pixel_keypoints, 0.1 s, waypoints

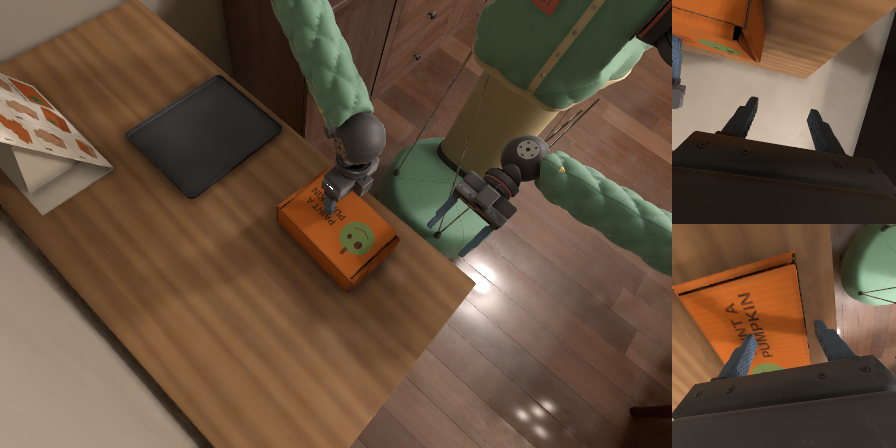R 18 -59 884, -11 42 90, 72 -60 36, 80. L 217 24 785, -70 72 3, 69 68 -22, 70. Base. Camera 866, 11 -42 -90

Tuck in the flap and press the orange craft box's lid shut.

R512419506492479514522440503 L654451500628542500593494500 B500500500
